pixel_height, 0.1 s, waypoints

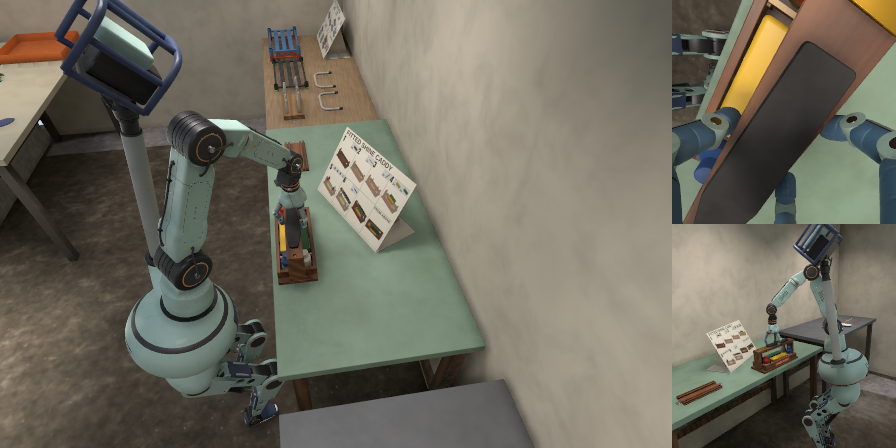R -149 997 961, 2 100 -3, 99 -2 15, 63, tips 0 -45 147, 31 20 145, -31 20 146. Base. Camera 1139, 0 73 69, 100 1 0

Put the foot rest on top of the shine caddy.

R294219140500500500505t500497500i503502500m497502500 B500500500
